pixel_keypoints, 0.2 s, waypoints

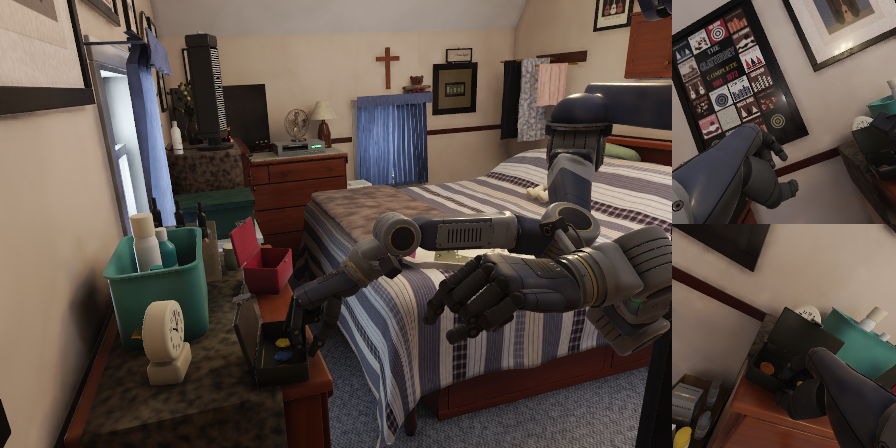R -45 203 739, -17 98 10, -98 -16 -14, 0, tips 16 42 123, 24 56 125, 7 55 125, -10 41 57, -21 41 52. L 124 113 512, -71 67 22, 67 55 50, 17, tips 15 -24 125, 15 -69 125, 6 -44 74, -10 -40 66, -21 -39 60. Camera 1365, -5 -95 -29

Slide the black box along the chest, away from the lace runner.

R496579492488686494477683495t502517492i498493497m499492495r500501499l500500500 L693545500616657498600638502t500500500i500500500m500500499r500500500l500500500
